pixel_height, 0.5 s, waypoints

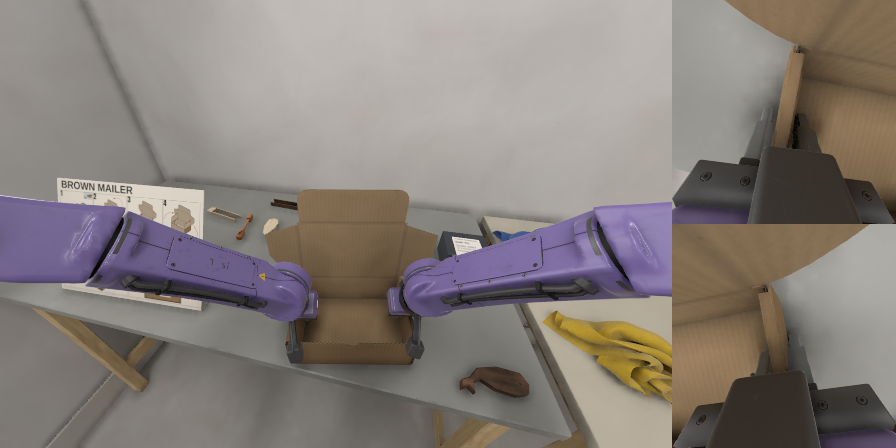R 155 505 338, 0 92 40, 100 0 -1, 13. L -87 505 332, -1 91 41, 100 2 -1, 27. Base. Head 0 36. Camera 531, 0 59 81, 100 0 0

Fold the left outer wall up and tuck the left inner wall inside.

R399310021502501500491 L298313018502500500500 B500500500
